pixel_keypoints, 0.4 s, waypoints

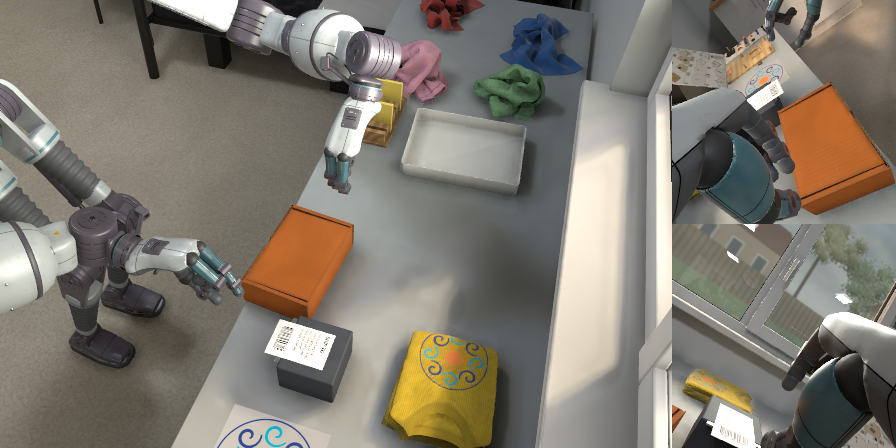R -199 122 1114, 67 66 34, 64 -27 -72, 33, tips 21 20 153, 22 92 155, 8 54 93. L 14 -99 1294, 0 66 75, 33 -71 62, 20, tips 21 -38 153, 30 -78 155, 6 -78 154. Base. Camera 1830, 0 -66 -75

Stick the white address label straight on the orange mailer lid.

R342553525393614508402604515t500506499i501491499m500500500 L506361500509420499504436502t500499500i500500499m500500500 B500500500
